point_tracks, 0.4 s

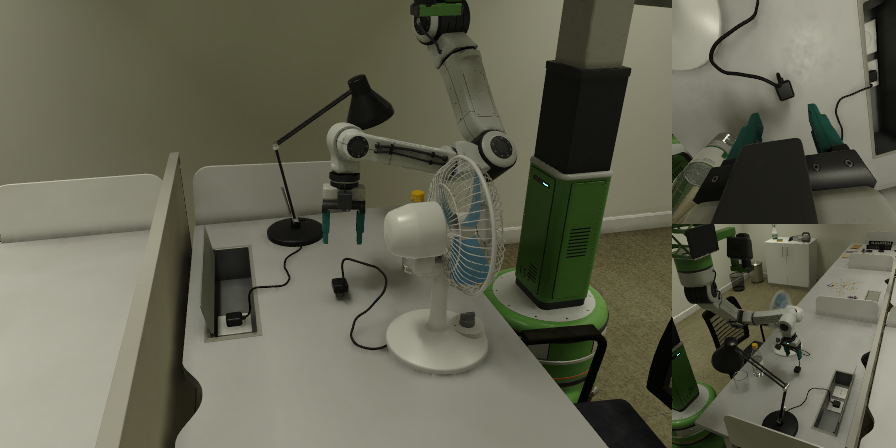R 15 32 1291, -3 96 27, -100 -2 -3, 66. Camera 1473, -2 -91 -42
0: (343.3, 185.8, 1.259)
1: (360.1, 237.1, 1.293)
2: (322.9, 236.3, 1.290)

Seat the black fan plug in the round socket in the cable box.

0: (335.8, 201.9, 1.271)
1: (356.8, 250.5, 1.307)
2: (320.4, 254.3, 1.294)
